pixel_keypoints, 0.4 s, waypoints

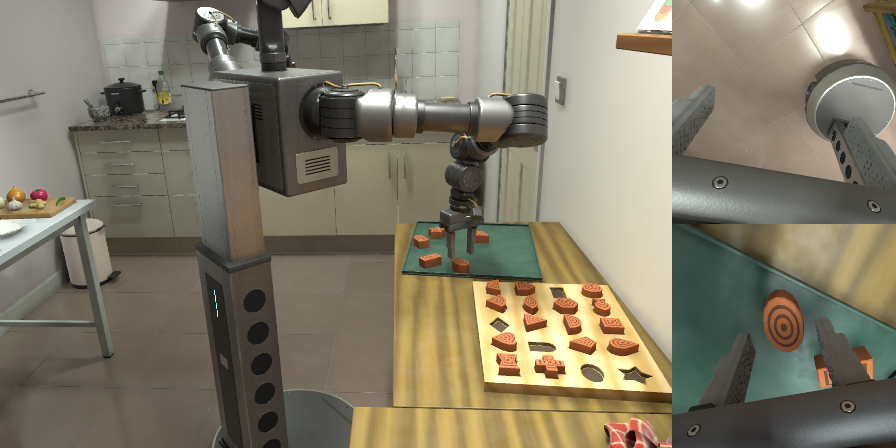R 335 74 1512, 5 94 34, -90 19 -39, 52. L -179 -358 2036, 5 94 34, 58 25 -78, 110. Base. Camera 1433, -5 -94 -34

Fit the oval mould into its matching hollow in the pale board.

R624491507 L447301500 B500500500
